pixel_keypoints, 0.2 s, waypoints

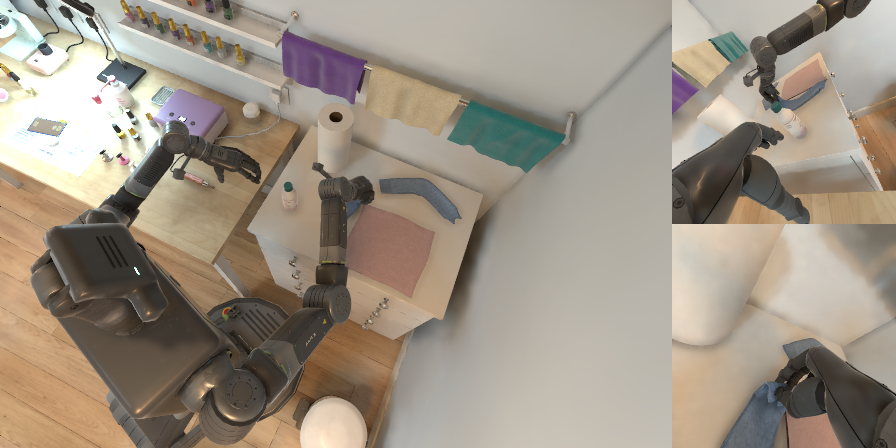R 66 -90 1179, -1 38 92, 77 -59 25, 0, tips 16 46 121, 23 59 125, 4 57 125, -12 53 122, -27 55 109. L -301 -138 1105, 13 42 90, -99 0 14, 96, tips 15 12 123, 21 -106 124, 4 -106 125, -13 -107 122, -28 -104 102. Base. Camera 1397, 5 -41 -91

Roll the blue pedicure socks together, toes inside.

R525428515518459513523454513t503520490i498483493m501494497r500500500l500500500 L387399500386433500421432500 B500500500
